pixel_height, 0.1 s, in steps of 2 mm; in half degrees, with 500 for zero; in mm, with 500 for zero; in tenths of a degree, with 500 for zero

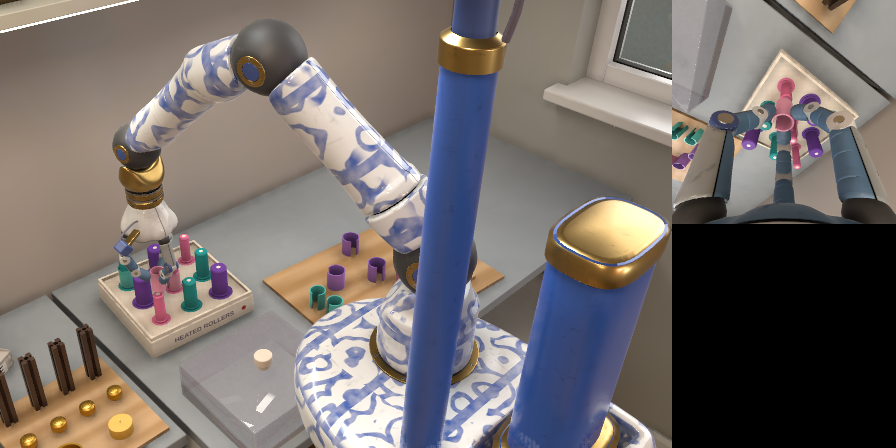R -294 819 1042, 1 100 1, -72 0 70, 20, tips 0 -19 146, 15 8 145, -16 9 146. Base. Camera 1750, 1 56 83, 100 -2 0

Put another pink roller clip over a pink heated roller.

R154272465500500501485t500510496i490494496m512490493 B500500500
